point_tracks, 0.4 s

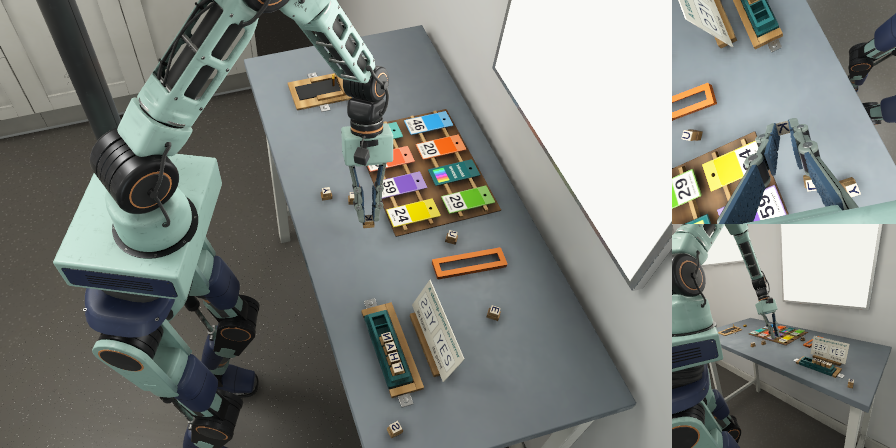R 67 -27 1390, 4 85 53, -99 9 -7, 17. Base. Camera 1199, 0 -58 -82
0: (366.4, 158.1, 1.327)
1: (376.1, 209.1, 1.391)
2: (358.6, 210.6, 1.389)
base: (0.000, 0.000, 0.000)

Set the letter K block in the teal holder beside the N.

0: (380.8, 174.8, 1.265)
1: (389.9, 227.3, 1.329)
2: (374.5, 229.3, 1.326)
